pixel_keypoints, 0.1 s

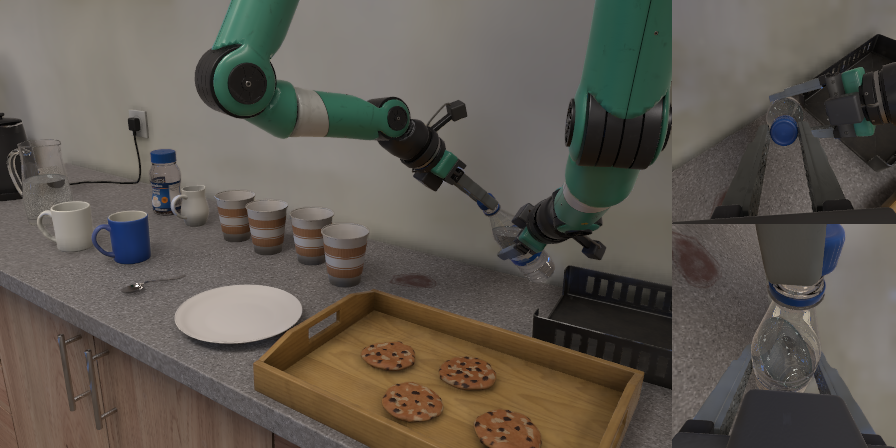R 323 29 1042, -6 20 98, 60 -77 20, 58. L 250 -43 978, 73 47 50, 37 34 -87, 30. Base. Camera 472, 0 -95 -32

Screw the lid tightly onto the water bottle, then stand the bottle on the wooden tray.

R703501500665545501686498499 L602411505654472507639460502 B500500500
